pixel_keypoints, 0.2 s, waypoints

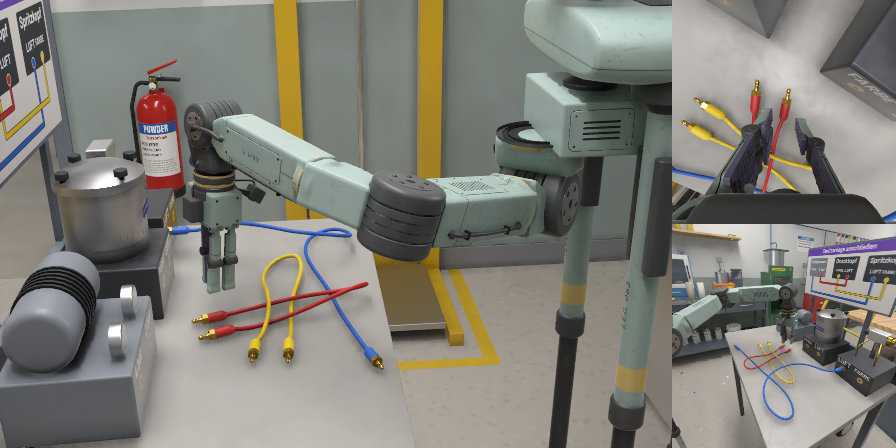R -192 82 1315, -4 94 33, -57 -30 76, 29. Base. Camera 1503, -3 -92 -38

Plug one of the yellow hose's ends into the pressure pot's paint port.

R385474487395590488376575485 B500500500
